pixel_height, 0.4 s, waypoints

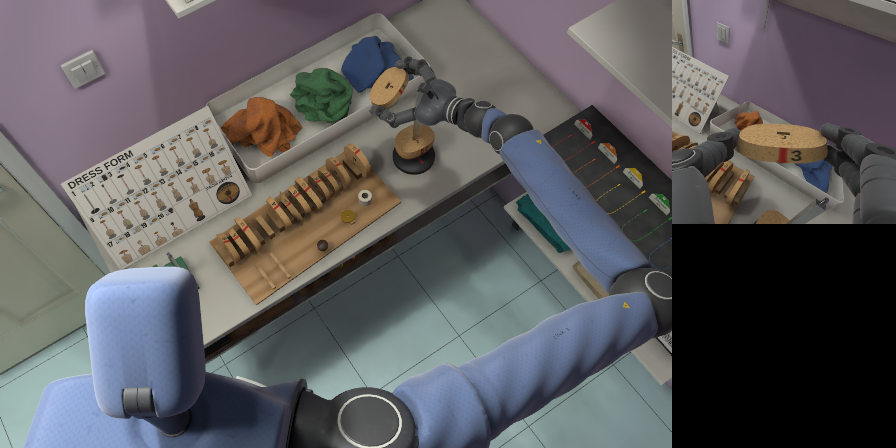R 68 1287 1016, -70 35 63, 57 -27 78, 102, tips 0 -67 177, 15 57 178, -15 60 178. Base. Camera 1668, -5 89 45, 100 5 0

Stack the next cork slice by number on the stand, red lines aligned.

R418082358509531543485t500506500i500497500m500491500 B500500500
